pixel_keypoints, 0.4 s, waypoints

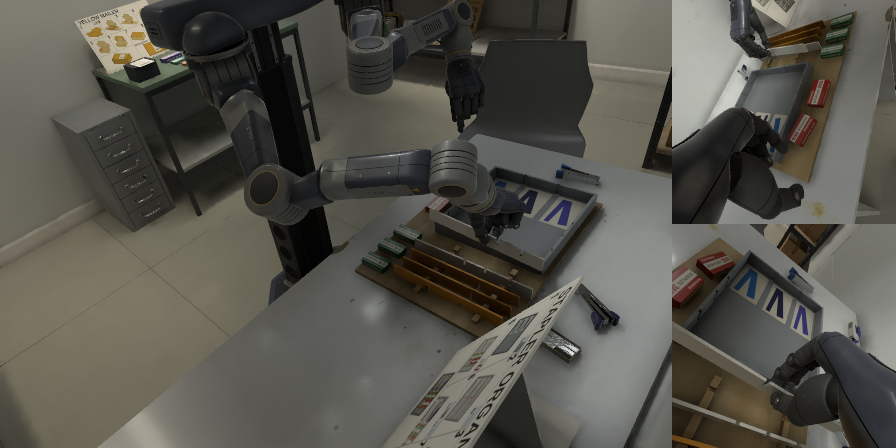R 279 22 829, 17 78 60, 76 -49 43, 0, tips 15 39 124, 24 53 126, 7 54 125, -9 40 58, -21 40 52. L 293 -246 1083, 16 78 61, -2 -61 79, 24, tips 15 -20 124, 15 -75 126, 6 -43 75, -10 -40 66, -21 -39 60. Base. Camera 1397, -16 -78 -61

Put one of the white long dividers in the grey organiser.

R663423515655506516664501511t501510497i498494498m499496498r499501499l500501499 L620273500618341497622351503t500500500i499500499m500501500r500500500l500500500 B500500500
